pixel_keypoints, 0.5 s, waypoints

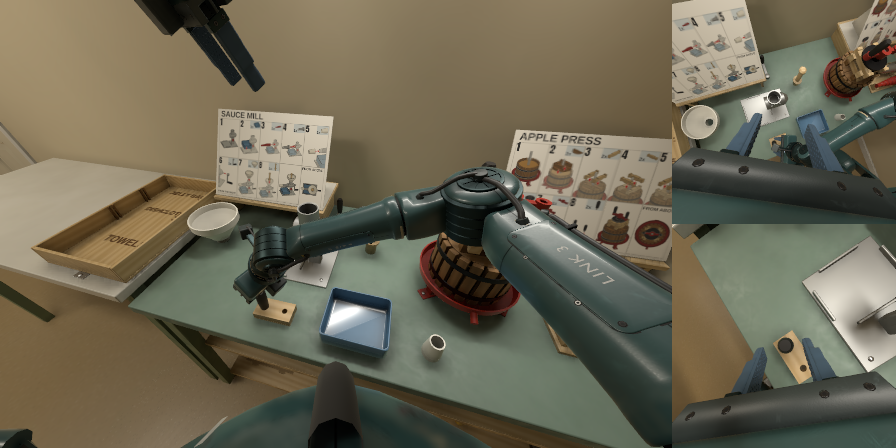R -179 148 523, -38 51 77, 58 -52 63, 50. L -137 -214 326, 35 44 82, 70 46 -55, 60. Base. Head 0 40. Camera 564, 0 -77 -64

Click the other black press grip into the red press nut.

R433590596415626583436596576 L324122500 B500500500 E499500
